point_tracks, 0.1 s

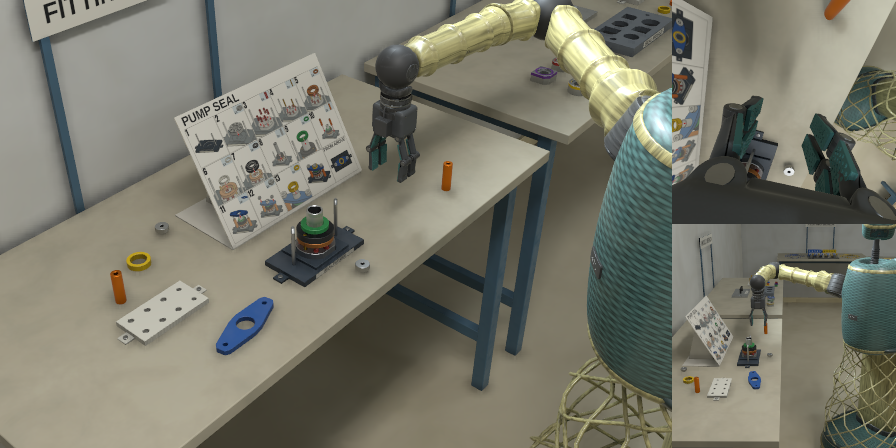R 120 -126 1848, -1 81 58, 77 38 -52, 64. Base. Camera 1112, 0 -81 -58
0: (393.6, 114.9, 1.778)
1: (375.6, 157.9, 1.870)
2: (406.8, 171.2, 1.826)
base: (0.000, 0.000, 0.000)

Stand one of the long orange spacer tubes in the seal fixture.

0: (411.1, 111.1, 1.810)
1: (393.0, 153.5, 1.902)
2: (424.1, 166.3, 1.859)
